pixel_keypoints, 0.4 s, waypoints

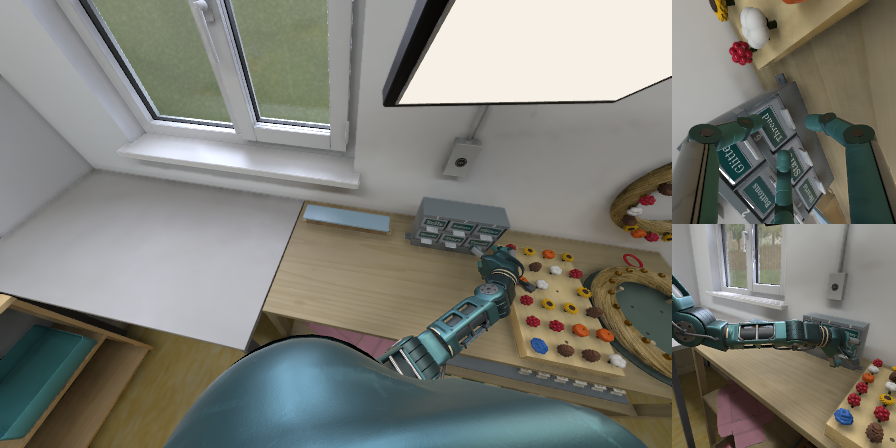R 478 96 760, 19 -25 95, -86 43 28, 53, tips 0 -37 153, 32 18 153, -27 16 153. Base. Camera 741, 0 -62 -78

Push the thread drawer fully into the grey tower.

R657553463658530463639560464t500498499i502501499m494504500 B500500500
